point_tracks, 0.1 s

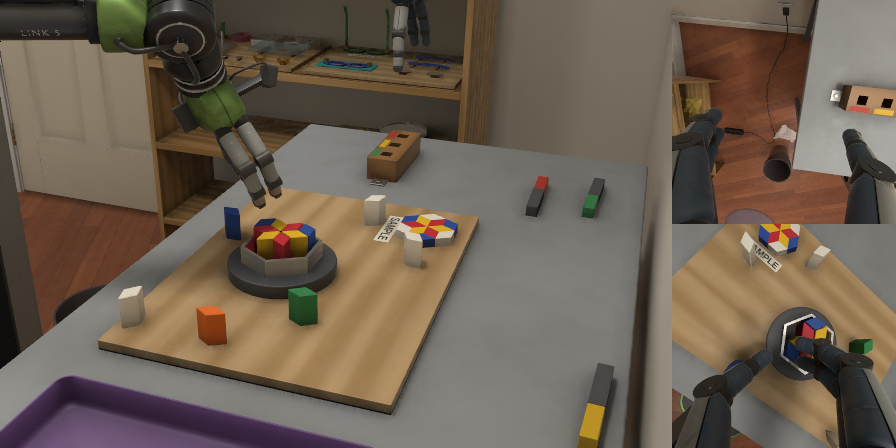R -93 -44 986, 42 83 36, 38 19 -90, 25, tips 0 -21 146, 12 20 146, -12 21 147. L 130 -306 1438, 9 88 47, -34 47 -81, 126, tips 0 75 145, 12 -74 147, -12 -74 147. Camera 491, 0 -90 -43
0: (210.6, 98.6, 0.943)
1: (252.8, 183.9, 1.006)
2: (263.7, 189.6, 0.965)
3: (0.000, -0.021, 0.146)
4: (0.012, 0.020, 0.146)
5: (-0.012, 0.021, 0.147)
10: (405.1, -20.2, 1.381)
11: (397.2, 62.1, 1.378)
12: (419.2, 37.4, 1.497)
13: (0.000, 0.075, 0.145)
14: (0.012, -0.074, 0.147)
15: (-0.012, -0.074, 0.147)

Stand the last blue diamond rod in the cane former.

0: (193.6, 96.2, 0.983)
1: (241.5, 178.4, 1.039)
2: (244.1, 184.7, 0.994)
4: (0.012, 0.021, 0.147)
10: (404.8, -20.2, 1.381)
11: (397.1, 62.1, 1.378)
12: (419.0, 37.3, 1.497)
